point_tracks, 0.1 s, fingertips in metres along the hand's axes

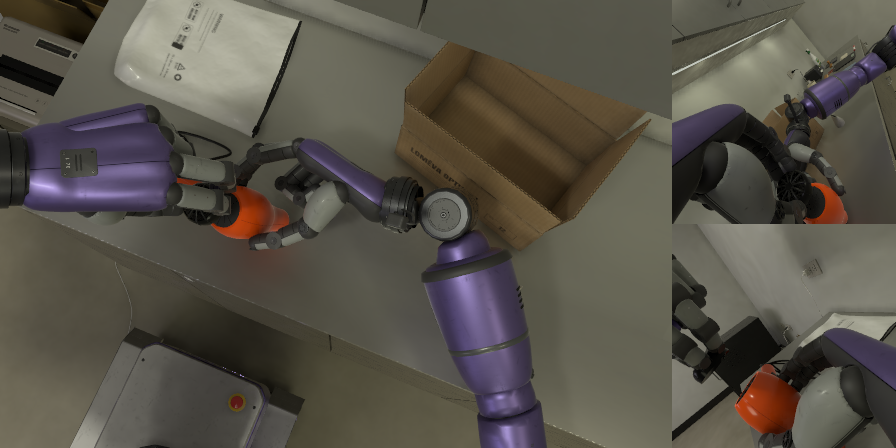R -146 -20 1031, -85 45 27, -39 -89 24, 79, tips 26 30 217, 41 137 219, 10 133 219, -17 75 98, -39 73 89. L -206 -33 884, 34 10 94, -93 18 32, 48, tips 26 -43 217, 41 -117 219, 11 -117 219, -17 -75 98, -39 -73 89. Camera 1129, 0 -26 -97
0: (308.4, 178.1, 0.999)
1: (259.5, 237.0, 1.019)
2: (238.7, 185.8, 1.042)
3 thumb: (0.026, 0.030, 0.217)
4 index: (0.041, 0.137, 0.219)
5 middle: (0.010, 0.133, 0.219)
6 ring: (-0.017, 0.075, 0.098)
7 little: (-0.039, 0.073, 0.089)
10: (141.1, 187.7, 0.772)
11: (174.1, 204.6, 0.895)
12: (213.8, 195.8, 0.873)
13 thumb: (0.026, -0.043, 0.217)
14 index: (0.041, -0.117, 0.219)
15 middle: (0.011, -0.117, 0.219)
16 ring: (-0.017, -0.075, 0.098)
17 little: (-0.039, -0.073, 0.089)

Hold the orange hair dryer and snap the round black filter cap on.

0: (308.5, 178.1, 0.998)
1: (257.8, 232.9, 1.020)
2: (240.2, 189.3, 1.039)
3 thumb: (0.029, 0.063, 0.211)
4 index: (0.040, 0.123, 0.218)
5 middle: (0.010, 0.115, 0.214)
6 ring: (-0.018, 0.075, 0.098)
7 little: (-0.037, 0.072, 0.090)
10: (141.0, 187.8, 0.772)
11: (178.1, 203.7, 0.892)
12: (209.3, 196.8, 0.875)
13 thumb: (0.028, -0.074, 0.209)
14 index: (0.039, -0.103, 0.215)
15 middle: (0.010, -0.100, 0.213)
16 ring: (-0.018, -0.075, 0.098)
17 little: (-0.038, -0.072, 0.089)
